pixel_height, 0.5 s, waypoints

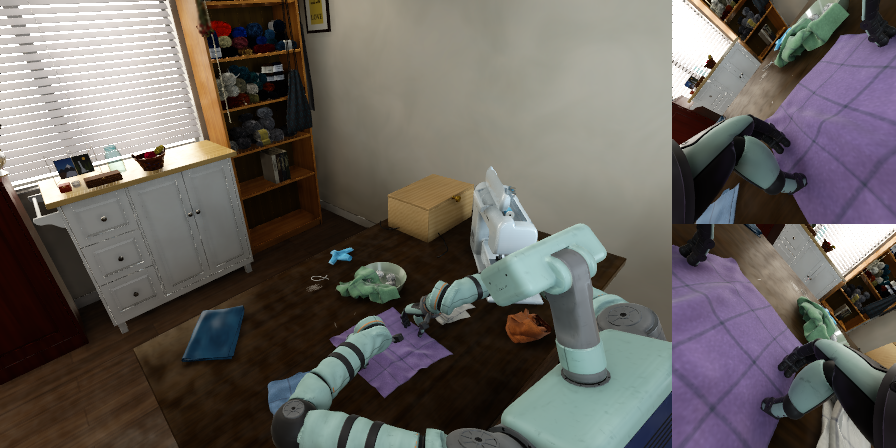R 167 833 848, 0 100 0, -58 -1 81, 40, tips 13 13 104, 18 66 105, 4 66 105. L -4 829 743, 0 100 0, 49 0 -87, 40, tips 13 -13 104, 18 -66 106, 3 -66 105. Base. Camera 845, -4 47 88, 100 8 0

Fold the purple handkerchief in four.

R412329009500500500501t500500501i500499500m500501500 L358358014t500500500i500500500m500500500 B500500500
